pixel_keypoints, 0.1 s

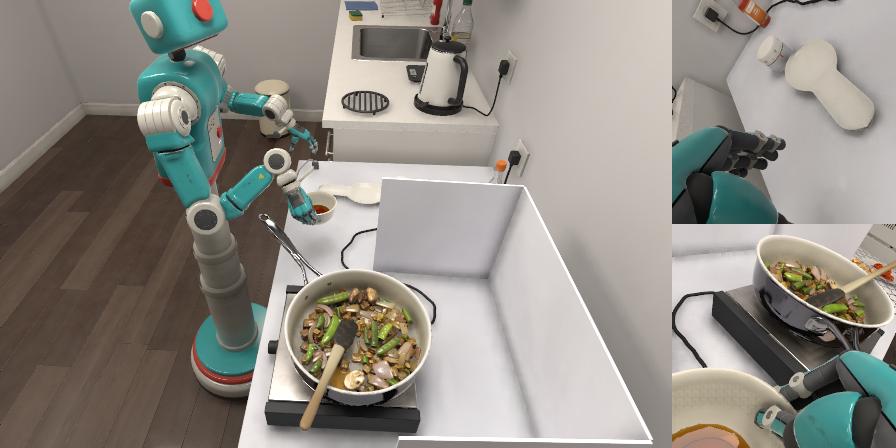R -48 -12 977, 43 55 72, 20 72 -66, 0, tips 11 27 82, 14 34 83, 2 33 82, -8 29 80, -17 30 72. L -107 -234 1314, -1 75 66, -100 -4 3, 63, tips 10 8 81, 14 -69 82, 3 -70 83, -8 -70 80, -19 -69 68. Camera 813, 1 -75 -66

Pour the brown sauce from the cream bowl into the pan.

R455448441480489450482499449t504535470i495472480m502485489r500500499l500500500 L464339500453390500479391500
